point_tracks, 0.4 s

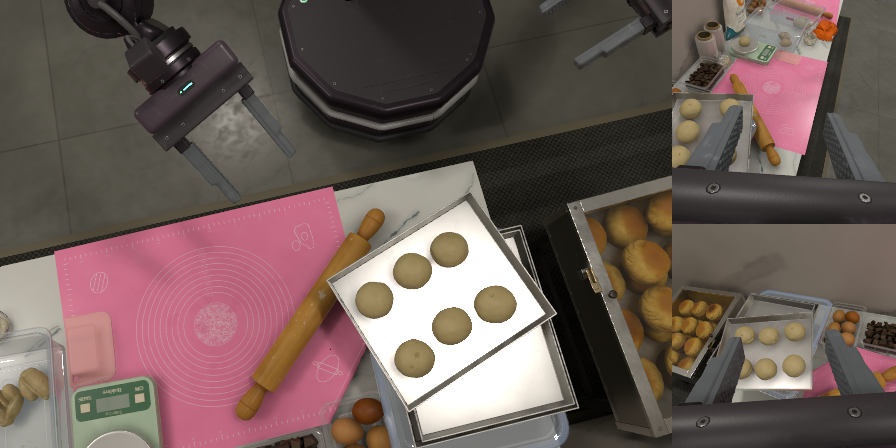R -82 -58 609, 61 72 33, -77 64 0, 63. L 263 -217 662, -80 51 31, -46 -86 21, 63. Camera 1103, 0 -23 -97
0: (176.3, 74.7, 0.569)
1: (287.0, 141.7, 0.609)
2: (225.9, 193.2, 0.609)
10: (670.9, -36.9, 0.625)
11: (547.1, 2.6, 0.671)
12: (587.2, 60.8, 0.653)

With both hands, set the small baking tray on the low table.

0: (190.0, 93.8, 0.549)
1: (296.8, 166.9, 0.593)
2: (243.8, 209.9, 0.593)
10: (672.0, -37.3, 0.608)
11: (549.5, 12.8, 0.656)
12: (585.3, 60.6, 0.639)
